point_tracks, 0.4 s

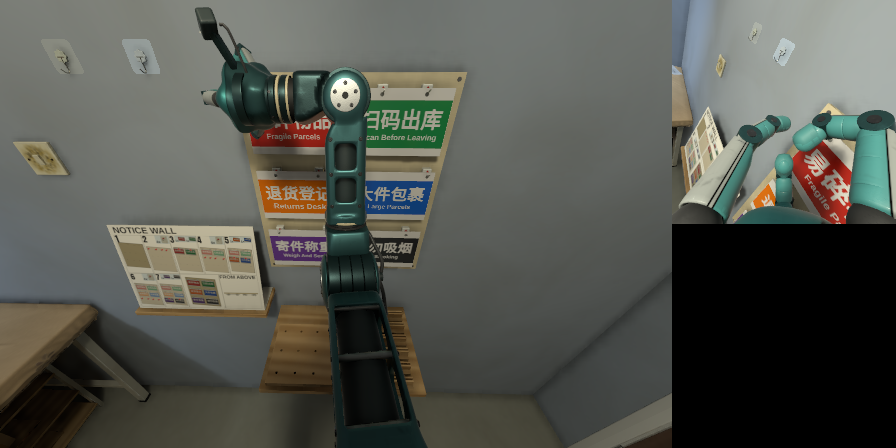R -207 -226 394, -75 -36 55, 66 -41 63, 10, tips 0 0 152, 17 10 112, -17 10 112. Base. Head 86 33. Camera 734, 0 -84 -55
0: (254.6, 98.3, 0.327)
1: (208.4, 95.0, 0.385)
2: (225.4, 94.2, 0.403)
3: (0.000, 0.000, 0.152)
4: (0.017, 0.010, 0.112)
5: (-0.017, 0.010, 0.112)
base: (0.000, 0.000, 0.000)
head: (1.501, 0.576)

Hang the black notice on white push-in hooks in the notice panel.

0: (247.6, 100.0, 0.302)
1: (198.9, 96.4, 0.359)
2: (217.7, 95.4, 0.378)
5: (-0.018, 0.010, 0.112)
